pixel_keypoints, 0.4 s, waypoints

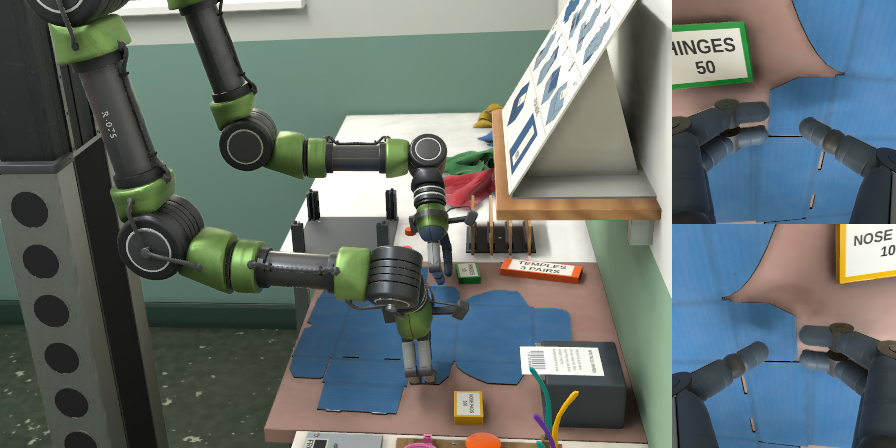R 143 230 1377, 22 86 47, -16 50 -85, 24, tips 0 -21 130, 12 20 131, -12 20 131. L 201 107 1659, 18 95 24, -21 28 -94, 24, tips 0 21 130, 12 -20 130, -12 -20 131. Base. Camera 776, -7 -92 -39

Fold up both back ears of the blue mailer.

R585643504590720507587750504t500500500i500500500m500500500 L603509504603603509605593505t500500499i500500500m500500500 B500500500
